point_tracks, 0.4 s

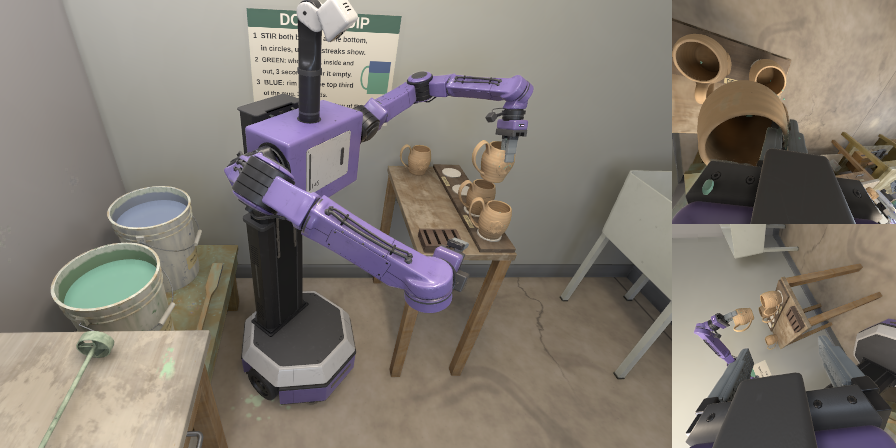R 249 90 800, 47 -4 88, -31 93 21, 94. L 564 -216 1224, 0 95 31, 17 30 -94, 11. Base. Camera 1629, 5 -80 -60
0: (438.5, 274.1, 0.694)
1: (460.9, 240.5, 0.788)
2: (441.3, 288.4, 0.812)
10: (511.5, 119.5, 1.188)
11: (509.1, 158.0, 1.210)
12: (503.5, 156.7, 1.239)
base: (0.000, 0.000, 0.000)

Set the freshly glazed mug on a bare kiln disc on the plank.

0: (438.0, 274.5, 0.694)
1: (460.4, 240.7, 0.788)
2: (440.9, 288.8, 0.812)
10: (511.4, 119.0, 1.186)
11: (508.0, 157.3, 1.214)
12: (504.3, 156.5, 1.233)
base: (0.000, 0.000, 0.147)
